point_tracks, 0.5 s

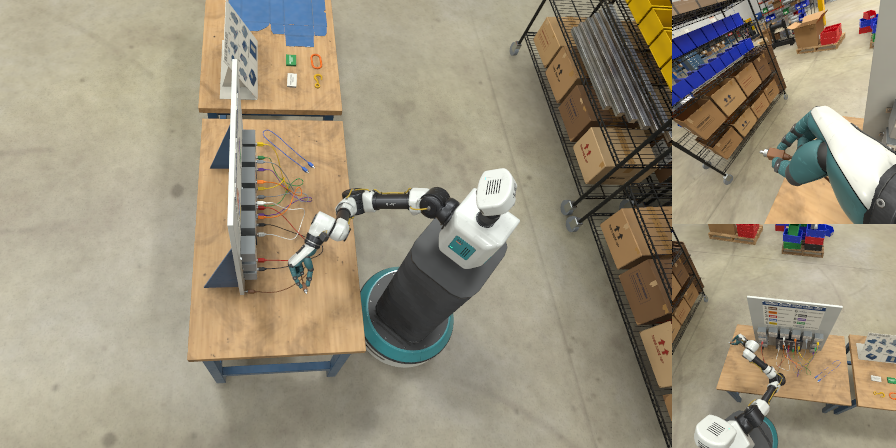R -114 210 1664, 15 97 18, -96 19 -20, 3, tips 15 33 124, 16 57 125, 7 45 63, -10 42 56, -22 41 51. Base. Camera 1968, 12 -45 -88
0: (296.5, 250.1, 1.643)
1: (305.5, 282.4, 1.666)
2: (299.2, 283.8, 1.662)
3: (0.015, 0.033, 0.124)
4: (0.016, 0.057, 0.125)
5: (0.007, 0.045, 0.063)
6: (-0.010, 0.042, 0.056)
7: (-0.022, 0.041, 0.051)
base: (0.000, 0.000, 0.000)

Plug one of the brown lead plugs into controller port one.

0: (299.0, 236.2, 1.556)
1: (310.7, 270.2, 1.574)
2: (305.0, 271.9, 1.569)
3: (0.018, 0.057, 0.115)
4: (0.021, 0.033, 0.114)
7: (-0.021, 0.041, 0.051)
